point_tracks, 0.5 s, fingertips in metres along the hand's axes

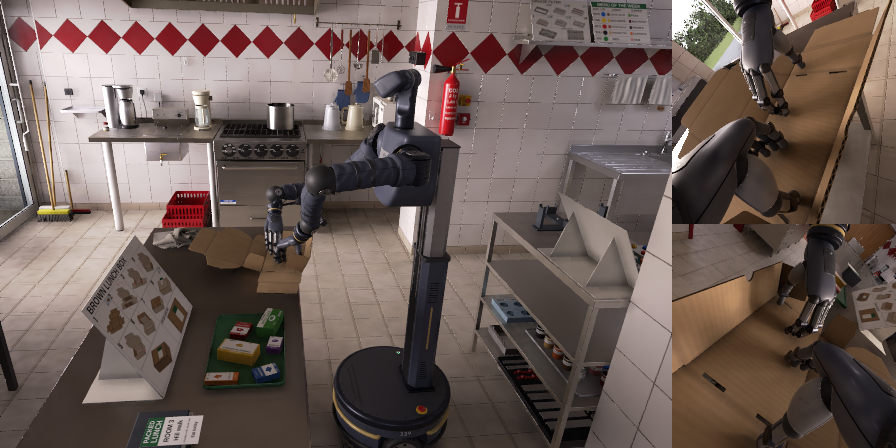R -242 94 1971, -5 92 38, 11 38 -92, 96, tips 15 -12 123, 21 106 124, 4 105 126, -13 107 122, -28 104 102. L -177 149 1843, -5 93 37, 79 26 -55, 61, tips 10 -11 123, 21 -84 125, 3 -89 125, -13 -86 122, -27 -88 109. Base. Camera 1740, 3 -92 -38
0: (277.3, 218.8, 1.925)
1: (277.2, 239.7, 2.024)
2: (277.1, 251.5, 1.918)
3 thumb: (0.015, -0.012, 0.123)
4 index: (0.021, 0.106, 0.124)
5 middle: (0.004, 0.105, 0.126)
6 ring: (-0.013, 0.107, 0.122)
7 little: (-0.028, 0.104, 0.102)
10: (290.0, 232.9, 1.798)
11: (297.4, 264.4, 1.821)
12: (282.1, 258.0, 1.865)
13 thumb: (0.010, -0.011, 0.123)
14 index: (0.021, -0.084, 0.125)
15 middle: (0.003, -0.089, 0.125)
16 ring: (-0.013, -0.086, 0.122)
17 little: (-0.027, -0.088, 0.109)
base: (0.000, 0.000, 0.000)

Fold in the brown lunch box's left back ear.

0: (277.1, 221.2, 1.924)
1: (276.2, 241.4, 2.024)
2: (278.9, 253.8, 1.921)
3 thumb: (0.015, -0.011, 0.123)
5 middle: (0.007, 0.106, 0.127)
10: (293.8, 234.8, 1.805)
11: (302.2, 265.7, 1.830)
12: (285.7, 260.2, 1.870)
13 thumb: (0.015, -0.010, 0.125)
14 index: (0.022, -0.084, 0.125)
15 middle: (0.004, -0.087, 0.125)
16 ring: (-0.013, -0.085, 0.122)
